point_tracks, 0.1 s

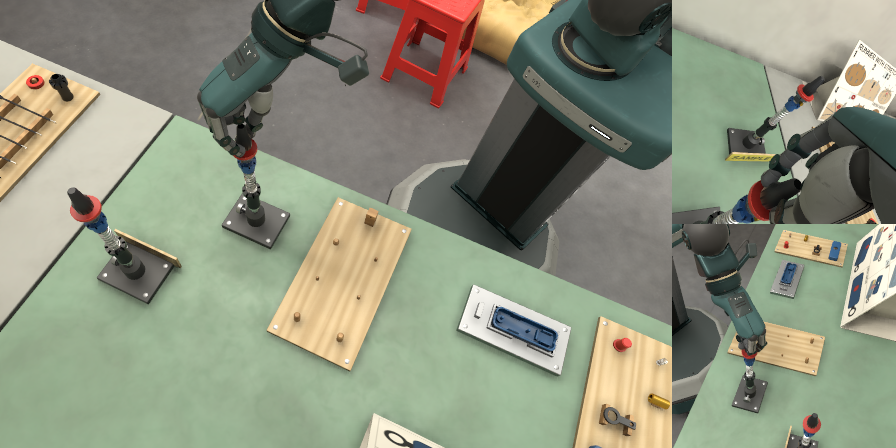R -115 -106 605, -6 46 89, -91 33 -24, 0, tips 4 37 124, 26 57 125, 7 44 69. Camera 718, 7 -46 -89
0: (230.5, 66.3, 0.499)
1: (250.3, 135.7, 0.607)
2: (234.9, 140.4, 0.602)
3: (0.004, 0.037, 0.124)
4: (0.026, 0.057, 0.125)
5: (0.007, 0.044, 0.069)

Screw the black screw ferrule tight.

0: (230.2, 66.3, 0.499)
1: (250.1, 135.8, 0.607)
2: (234.7, 140.4, 0.602)
3: (0.014, 0.044, 0.123)
4: (0.022, 0.049, 0.122)
